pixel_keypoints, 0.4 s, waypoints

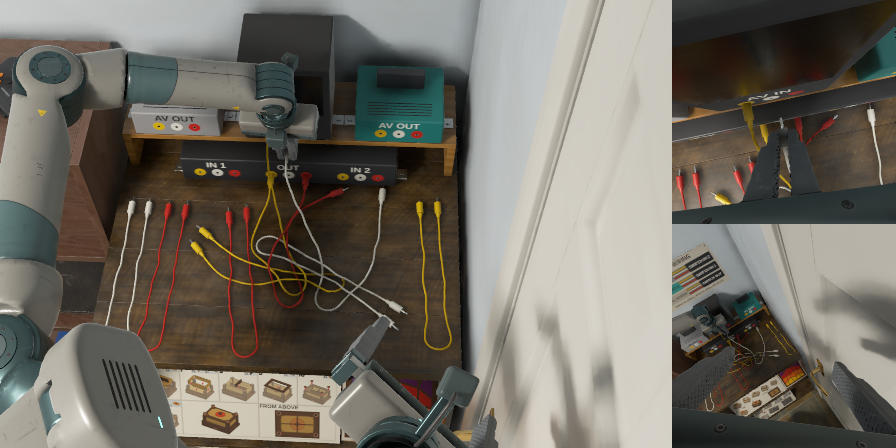R 91 150 922, 23 -19 95, 73 68 -4, 128. L -89 -133 1765, 5 31 95, 99 9 -8, 11. Base. Camera 1527, -1 -56 -83

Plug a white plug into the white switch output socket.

R577803500539652500651809500 L445406544455440542445440541 B500500500
